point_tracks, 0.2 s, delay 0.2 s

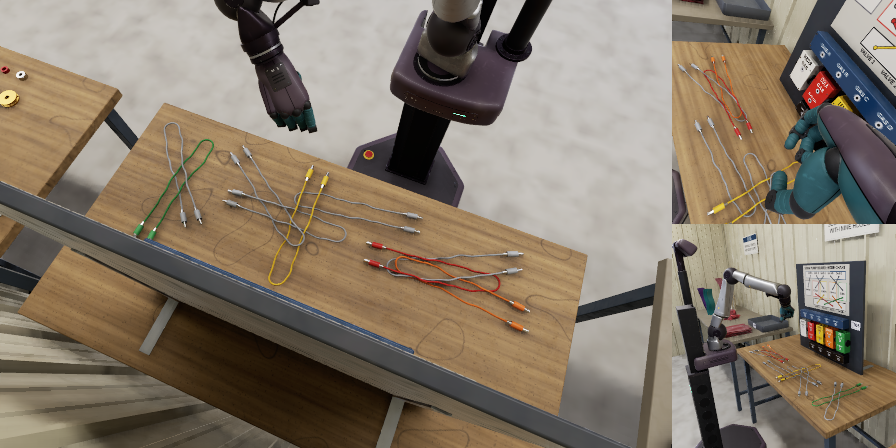R -54 -204 759, 21 28 94, 35 87 -34, 16, tips 17 23 106, 17 66 107, 6 43 74, -10 41 66, -21 39 59. Base. Camera 998, 0 -37 -93
0: (286.6, 78.4, 0.647)
1: (304.1, 110.1, 0.765)
2: (310.1, 124.8, 0.753)
3: (0.017, 0.023, 0.106)
4: (0.017, 0.066, 0.107)
5: (0.006, 0.043, 0.074)
6: (-0.010, 0.041, 0.066)
7: (-0.021, 0.039, 0.059)
base: (0.000, 0.000, 0.000)

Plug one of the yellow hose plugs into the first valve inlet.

0: (292.1, 125.3, 0.755)
1: (307.5, 142.8, 0.874)
2: (315.3, 152.0, 0.865)
3: (0.017, 0.026, 0.106)
4: (0.017, 0.064, 0.108)
5: (0.006, 0.044, 0.074)
6: (-0.010, 0.040, 0.065)
